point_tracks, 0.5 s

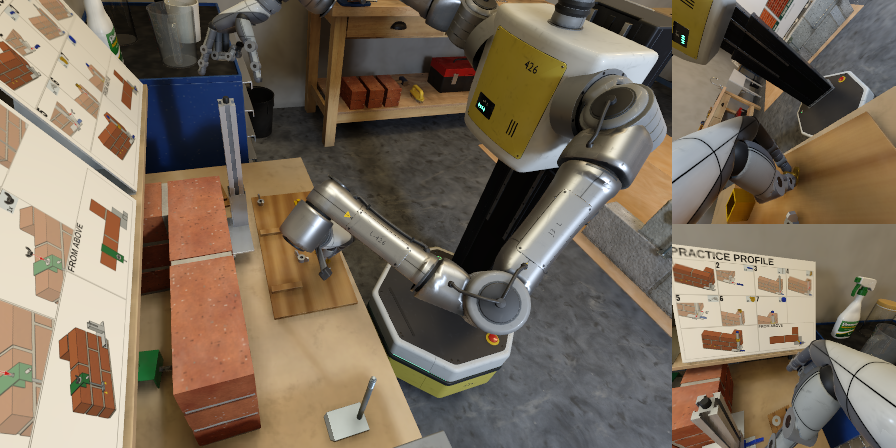R -223 -315 794, -13 94 31, -97 -19 17, 74, tips 9 -10 133, 17 112 134, 6 47 80, -11 44 71. L -22 75 920, -29 47 83, -79 37 -49, 0, tips 17 -40 134, 18 -58 136, 7 -47 77, -11 -44 69. Base. Camera 732, 9 -71 -70
0: (230.3, 6.9, 0.757)
1: (248.7, 74.1, 0.786)
2: (207.2, 68.7, 0.802)
3: (0.009, -0.010, 0.133)
4: (0.017, 0.112, 0.134)
5: (0.006, 0.047, 0.080)
6: (-0.011, 0.044, 0.071)
10: (341.3, 231.9, 0.820)
11: (322.6, 255.9, 0.915)
12: (329.3, 252.5, 0.925)
13: (0.017, -0.040, 0.134)
14: (0.018, -0.058, 0.136)
15: (0.007, -0.047, 0.077)
16: (-0.011, -0.044, 0.069)
base: (0.000, 0.000, 0.000)

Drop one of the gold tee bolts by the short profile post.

0: (230.3, 6.8, 0.757)
1: (248.8, 74.0, 0.786)
2: (207.3, 68.6, 0.802)
3: (0.009, -0.011, 0.133)
4: (0.017, 0.113, 0.134)
10: (348.8, 190.7, 0.778)
11: (311.4, 215.5, 0.853)
12: (317.8, 213.9, 0.867)
13: (0.018, -0.053, 0.130)
14: (0.020, -0.045, 0.130)
15: (0.007, -0.047, 0.071)
16: (-0.011, -0.045, 0.063)
